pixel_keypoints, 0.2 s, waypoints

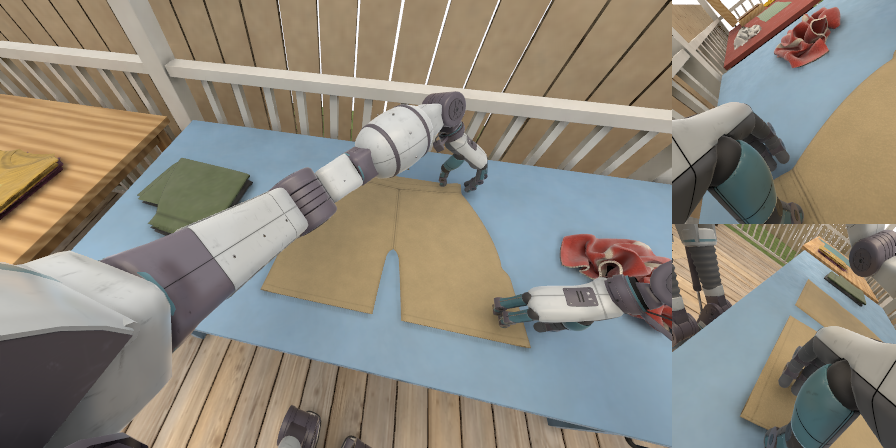R 413 218 557, 0 57 82, -98 -18 12, 55, tips 21 20 153, 30 95 154, 6 96 155. L 382 -128 800, 1 57 82, -98 -17 13, 55, tips 21 -21 153, 30 -96 155, 6 -96 155. Base. Head 22 55. Camera 1419, 0 -57 -82

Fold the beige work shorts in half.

R723621511703653508664641509t500500499i500500500m500500500 L634396507604438507632443505t500500500i500500500m500500500 B500500500 E500500
